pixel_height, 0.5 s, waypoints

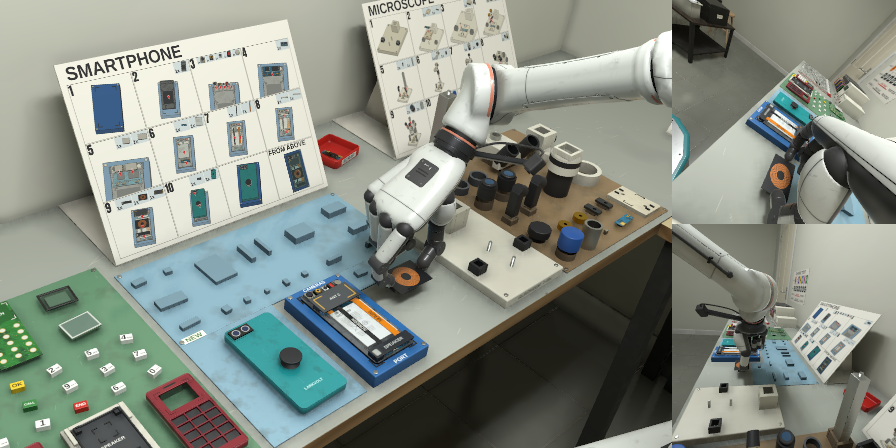R 183 709 908, 0 100 0, -75 0 -66, 34, tips 22 28 162, 22 104 163, 9 62 92, -14 59 82, -31 58 74. Base. Camera 740, 6 57 82, 99 -11 0

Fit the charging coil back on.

R382286058499500499485t501504499i501496499m500501500r500502499l500500500 B500500500
